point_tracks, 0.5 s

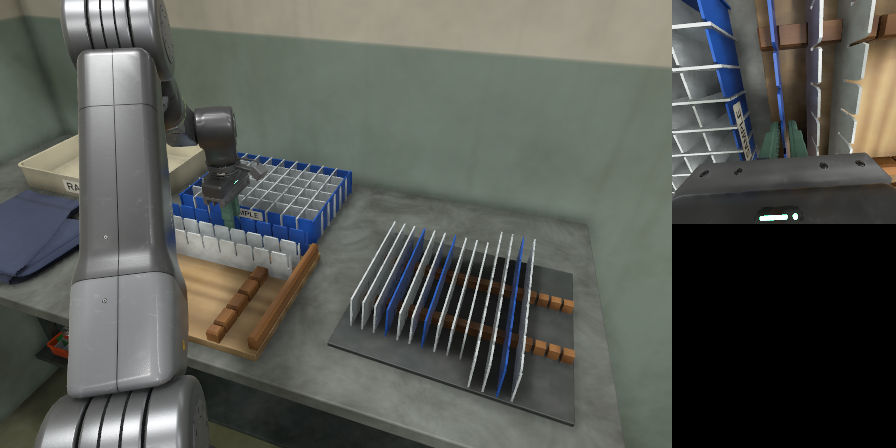R -230 -4 1005, 0 83 56, -34 53 -78, 12. Base. Camera 630, 0 -83 -56
0: (223.9, 173.0, 0.938)
1: (235.2, 217.3, 1.018)
2: (227.7, 225.0, 0.992)
base: (0.000, 0.000, 0.000)

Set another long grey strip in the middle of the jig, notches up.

0: (225.8, 143.4, 0.895)
1: (237.8, 192.3, 0.974)
2: (229.3, 199.5, 0.950)
